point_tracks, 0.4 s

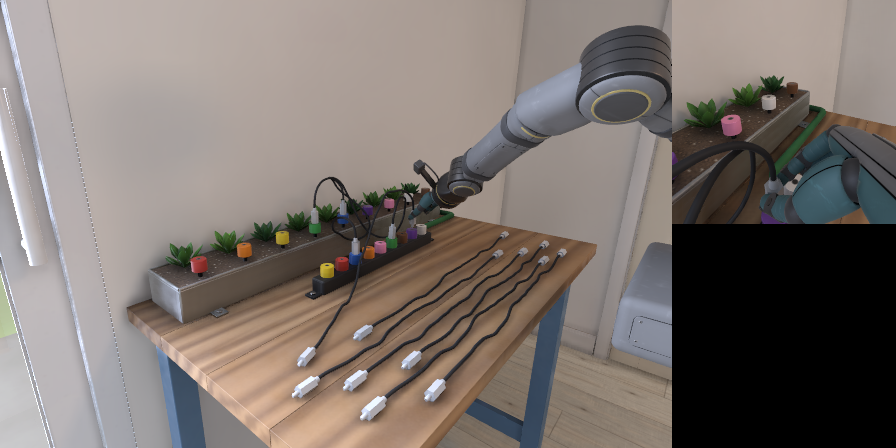R 185 -20 953, -59 57 57, 54 -25 80, 2, tips 14 30 104, 13 53 105, 5 38 52. Base. Camera 354, -1 -95 -30
0: (451.2, 183.0, 0.884)
1: (411.2, 215.6, 0.944)
2: (414.8, 213.5, 0.962)
3: (0.014, 0.030, 0.104)
4: (0.013, 0.053, 0.105)
5: (0.005, 0.038, 0.052)
base: (0.000, 0.000, 0.000)

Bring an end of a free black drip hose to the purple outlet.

0: (450.6, 184.9, 0.886)
1: (410.8, 217.2, 0.946)
2: (414.1, 215.3, 0.962)
3: (0.015, 0.041, 0.100)
4: (0.014, 0.043, 0.102)
5: (0.005, 0.037, 0.053)
